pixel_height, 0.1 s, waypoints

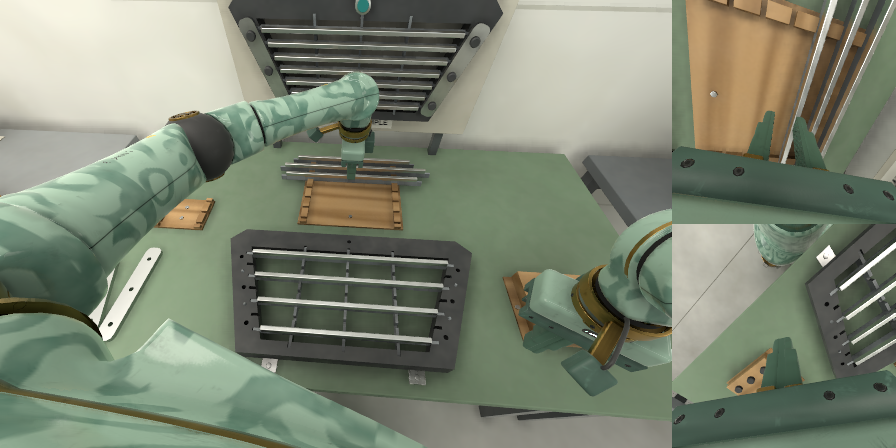R 270 393 99, -1 100 0, -85 0 53, 0. L 39 466 525, 1 99 15, 7 -15 99, 24. Base. Head 23 53. Camera 544, 0 80 61, 100 0 0

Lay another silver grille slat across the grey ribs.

R535341152500501499500 L351167071501500500500 B500500500 E500500
